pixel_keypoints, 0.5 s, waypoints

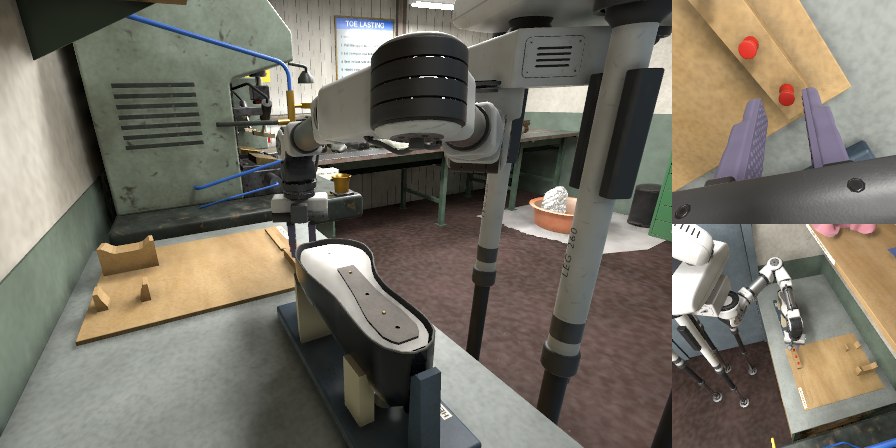R -70 57 743, 3 94 34, 100 -4 3, 27. Base. Camera 366, -3 -94 -34

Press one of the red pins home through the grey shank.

R465473510 B500500500
